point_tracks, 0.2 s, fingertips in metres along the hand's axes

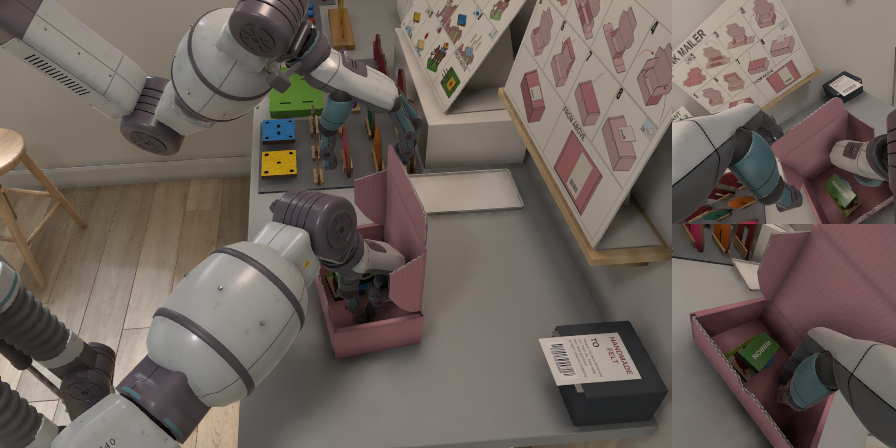R 49 137 962, -5 82 58, 85 -28 46, 0, tips 21 45 154, 25 69 154, 8 54 93. L 46 -103 900, 5 72 69, -99 12 -5, 87, tips 21 -4 153, 30 -112 155, 6 -112 155. Base. Camera 775, -2 -74 -67
0: (372.1, 249.5, 0.893)
1: (360.8, 311.2, 0.958)
2: (371.1, 307.0, 0.967)
3 thumb: (0.021, 0.045, 0.154)
4 index: (0.025, 0.069, 0.154)
5 middle: (0.008, 0.054, 0.093)
10: (364.2, 83.0, 0.817)
11: (330.1, 158.1, 0.897)
12: (401.3, 149.7, 0.902)
13 thumb: (0.021, -0.004, 0.153)
14 index: (0.030, -0.112, 0.155)
15 middle: (0.006, -0.112, 0.155)
base: (0.000, 0.000, 0.000)

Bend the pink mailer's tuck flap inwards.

0: (372.8, 256.6, 0.904)
1: (357.5, 319.0, 0.965)
2: (374.3, 312.2, 0.980)
3 thumb: (0.021, 0.044, 0.154)
4 index: (0.020, 0.103, 0.158)
10: (343.3, 89.1, 0.819)
11: (316.8, 164.0, 0.903)
12: (387.7, 152.9, 0.902)
13 thumb: (0.021, -0.004, 0.154)
